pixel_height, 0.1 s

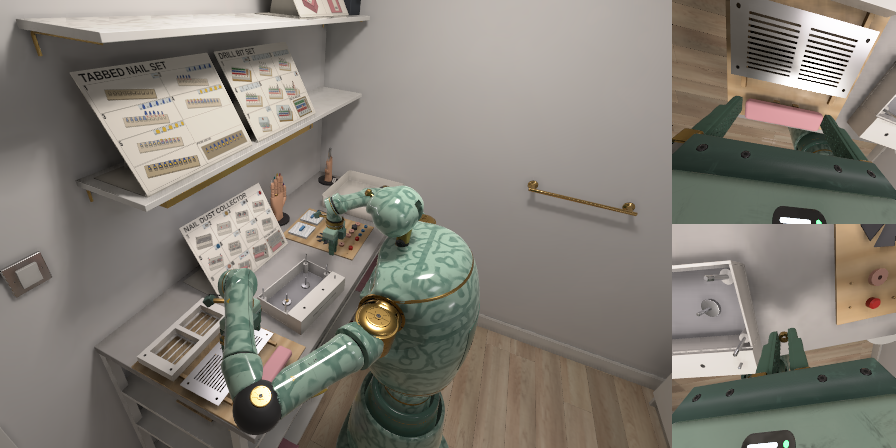R 46 862 1122, 1 100 1, 42 -1 91, 13. L -197 817 636, -1 100 -1, 43 1 90, 110. Base. Camera 971, 4 55 84, 100 -7 0

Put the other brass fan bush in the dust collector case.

R322255110499500501487 L243341154500500500500 B500500500
